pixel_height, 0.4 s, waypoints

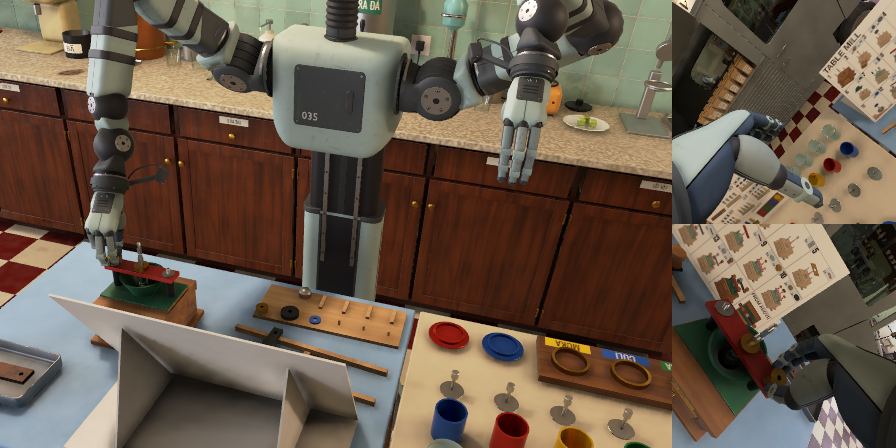R -370 617 899, 1 100 1, -6 1 -100, 17, tips 11 24 104, 20 53 105, 5 55 105, -8 36 47. L 260 331 762, 0 100 0, 25 0 97, 81, tips 13 10 103, 18 -89 104, 3 -89 105, -11 -90 102. Base. Camera 776, 3 51 86, 100 -6 0

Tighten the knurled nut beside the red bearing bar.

R115254159500579502485t505518494i499490497m500490496r500499501 L506160445
